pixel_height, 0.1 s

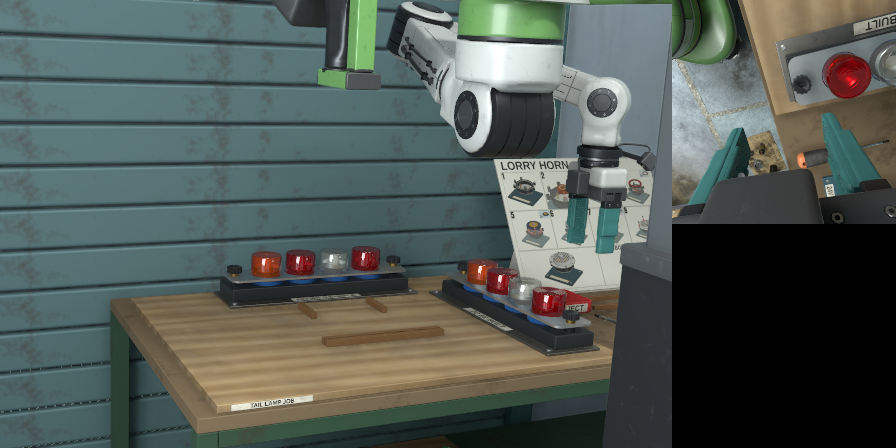R 425 308 1486, 0 100 0, -36 0 93, 66. Base. Camera 511, 1 20 98, 100 -5 0

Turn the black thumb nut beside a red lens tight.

R590239206500500500504 B500500500
